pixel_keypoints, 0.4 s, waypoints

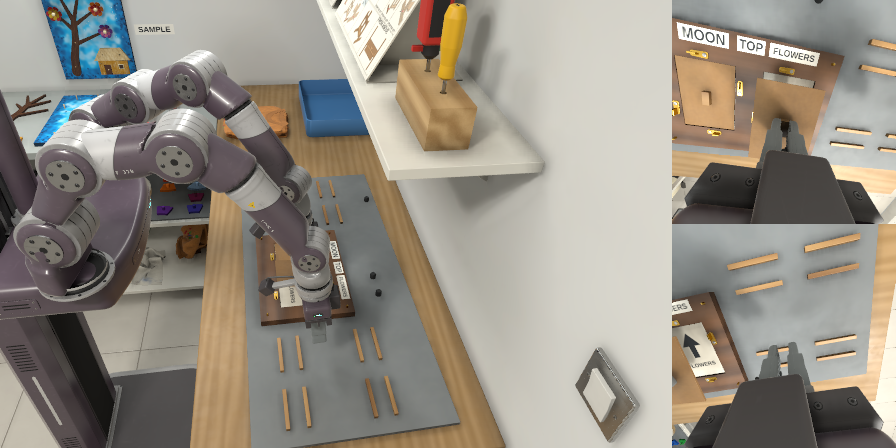R -36 217 1011, 4 78 63, 16 62 -77, 15. L -79 100 1166, 4 81 59, 16 58 -80, 11. Base. Camera 1709, 3 -78 -62

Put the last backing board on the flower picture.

R478598500 L460506501466574503464564498 B500500500
